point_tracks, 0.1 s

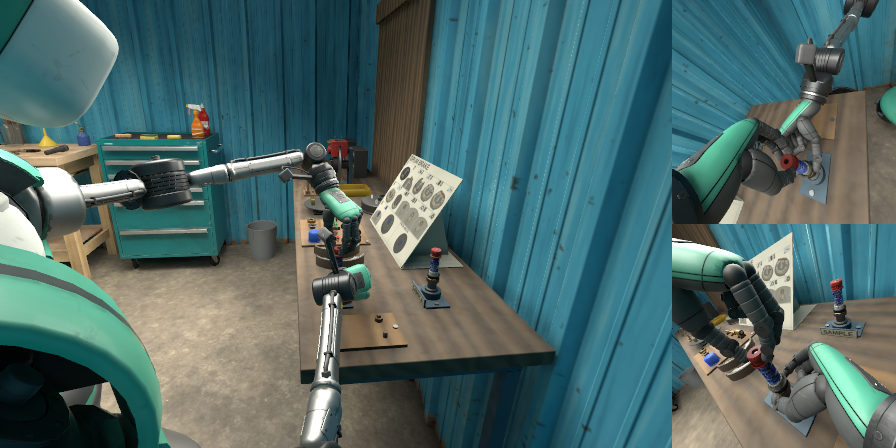R 8 130 850, -40 22 89, 89 -14 44, 14, tips 15 27 124, 16 66 125, 6 45 63, -10 43 56, -22 42 50. L 8 56 827, -2 94 34, -74 -25 63, 16, tips 14 -30 124, 24 -61 126, 6 -60 125, -10 -43 56, -22 -42 51. Camera 475, 2 -94 -35
0: (361.7, 272.2, 0.743)
1: (332.1, 278.7, 0.843)
2: (344.6, 275.7, 0.857)
3: (0.015, 0.027, 0.124)
4: (0.016, 0.066, 0.125)
5: (0.006, 0.045, 0.063)
6: (-0.010, 0.043, 0.056)
7: (-0.022, 0.042, 0.050)
10: (339.7, 197.3, 0.786)
11: (332.7, 244.6, 0.838)
12: (344.1, 249.0, 0.816)
13: (0.014, -0.030, 0.124)
14: (0.024, -0.061, 0.126)
15: (0.006, -0.060, 0.125)
16: (-0.010, -0.043, 0.056)
17: (-0.022, -0.042, 0.051)

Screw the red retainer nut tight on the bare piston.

0: (361.9, 272.3, 0.743)
1: (334.9, 278.1, 0.846)
2: (342.2, 276.4, 0.854)
3: (0.017, 0.048, 0.118)
4: (0.019, 0.046, 0.119)
6: (-0.010, 0.042, 0.056)
7: (-0.021, 0.041, 0.051)
10: (339.9, 197.5, 0.787)
11: (334.5, 245.8, 0.833)
12: (342.1, 248.2, 0.821)
13: (0.015, -0.031, 0.124)
17: (-0.021, -0.041, 0.052)
